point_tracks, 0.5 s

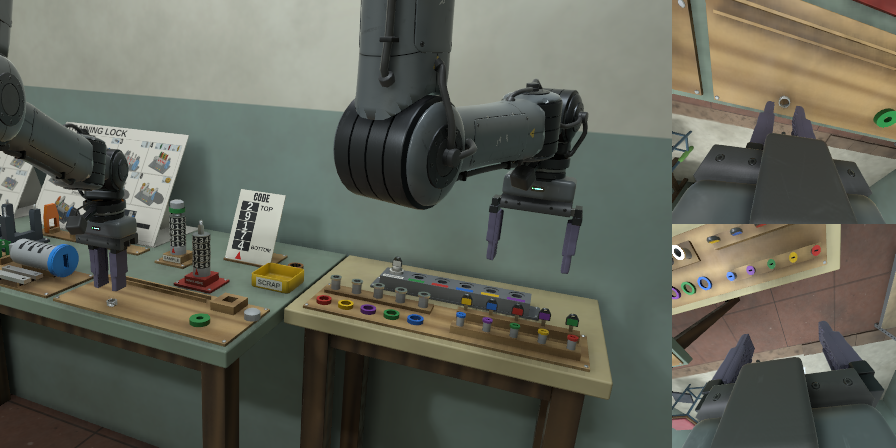R 286 49 798, -5 96 27, 90 16 -40, 94. L -414 104 981, -5 96 28, 95 13 -28, 28. Base. Camera 1244, 5 -96 -27
0: (539.7, 176.3, 0.765)
1: (488.2, 248.6, 0.821)
2: (568.3, 263.0, 0.775)
10: (104.8, 216.9, 0.948)
11: (120.2, 282.2, 0.974)
12: (98.2, 277.9, 0.988)
base: (0.000, 0.000, 0.000)

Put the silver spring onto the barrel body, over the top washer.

0: (539.8, 176.2, 0.765)
1: (488.3, 248.5, 0.821)
2: (568.4, 262.8, 0.775)
10: (106.1, 229.0, 0.954)
11: (121.3, 293.5, 0.981)
12: (99.4, 289.1, 0.994)
